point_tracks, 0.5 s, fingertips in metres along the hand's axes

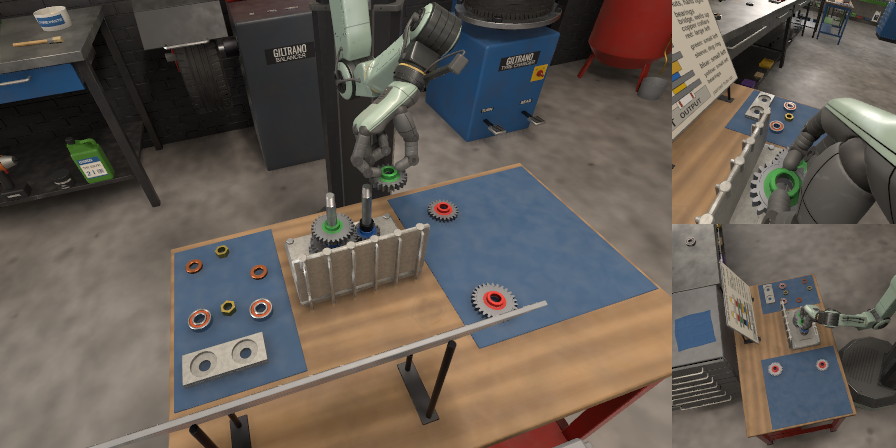R 97 -91 713, 17 92 36, -96 23 -13, 14, tips 23 33 129, 24 77 131, 8 54 76, -13 51 67. Base. Camera 666, -6 -71 -70
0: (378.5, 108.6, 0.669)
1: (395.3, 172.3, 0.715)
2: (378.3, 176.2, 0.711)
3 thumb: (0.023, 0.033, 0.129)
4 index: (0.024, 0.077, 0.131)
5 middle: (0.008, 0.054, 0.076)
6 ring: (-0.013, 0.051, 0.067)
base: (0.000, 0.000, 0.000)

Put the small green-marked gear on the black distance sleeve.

0: (356.2, 107.6, 0.684)
1: (369.1, 171.1, 0.729)
2: (359.0, 173.1, 0.727)
3 thumb: (0.024, 0.045, 0.124)
4 index: (0.027, 0.062, 0.123)
5 middle: (0.008, 0.053, 0.076)
